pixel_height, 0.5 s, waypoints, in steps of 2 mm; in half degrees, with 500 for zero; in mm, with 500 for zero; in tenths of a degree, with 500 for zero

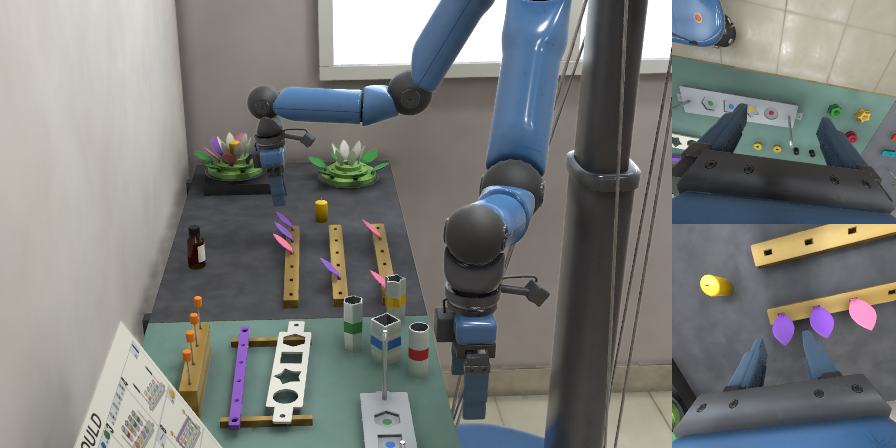R -140 802 1995, 11 99 0, 1 0 -100, 49. L 166 700 1051, 0 100 0, 2 0 -100, 94. Base. Camera 1729, -1 40 92, 100 1 0

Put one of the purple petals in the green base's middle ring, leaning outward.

R280218434500498501500 L467386514 B500500500
